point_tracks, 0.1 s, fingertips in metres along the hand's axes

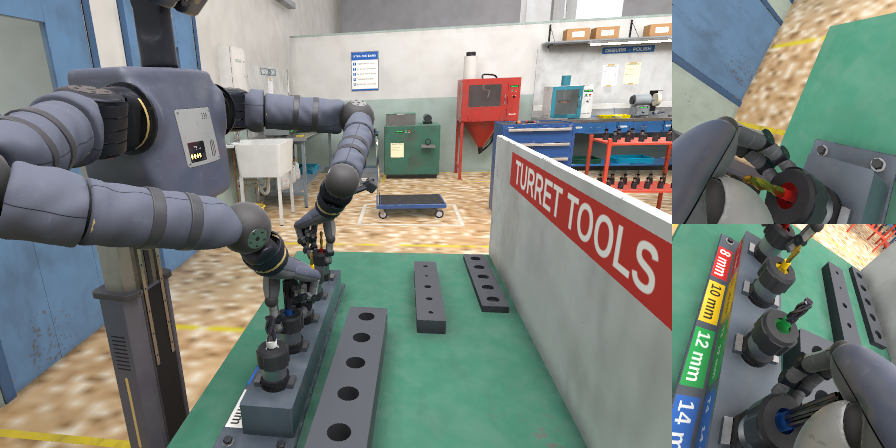R -81 163 763, 3 96 28, 50 -26 82, 43, tips 16 17 124, 24 75 125, 6 75 126, -10 42 56, -22 42 51. L -39 74 1046, 2 96 28, 65 20 -74, 42, tips 14 -16 124, 24 -74 126, 5 -72 125, -10 -42 56, -22 -42 51. Base. Camera 494, -4 -96 -29
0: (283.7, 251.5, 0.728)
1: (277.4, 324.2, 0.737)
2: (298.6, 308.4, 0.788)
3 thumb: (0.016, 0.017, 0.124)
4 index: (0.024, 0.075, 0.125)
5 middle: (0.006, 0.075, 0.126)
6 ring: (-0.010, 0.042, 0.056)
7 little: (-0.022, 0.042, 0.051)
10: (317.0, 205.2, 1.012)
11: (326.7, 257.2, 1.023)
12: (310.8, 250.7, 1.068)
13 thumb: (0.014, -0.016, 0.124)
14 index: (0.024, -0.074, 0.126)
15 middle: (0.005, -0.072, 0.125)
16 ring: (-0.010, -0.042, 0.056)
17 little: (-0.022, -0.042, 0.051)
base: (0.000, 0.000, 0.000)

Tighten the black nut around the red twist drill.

0: (284.5, 251.4, 0.729)
1: (277.6, 320.7, 0.748)
2: (300.0, 311.1, 0.779)
3 thumb: (0.017, 0.037, 0.120)
4 index: (0.023, 0.064, 0.123)
5 middle: (0.006, 0.063, 0.122)
6 ring: (-0.011, 0.041, 0.057)
10: (318.2, 205.6, 1.013)
11: (324.0, 257.2, 1.026)
12: (317.0, 251.1, 1.068)
13 thumb: (0.016, -0.035, 0.121)
14 index: (0.023, -0.062, 0.123)
15 middle: (0.006, -0.062, 0.123)
16 ring: (-0.011, -0.043, 0.056)
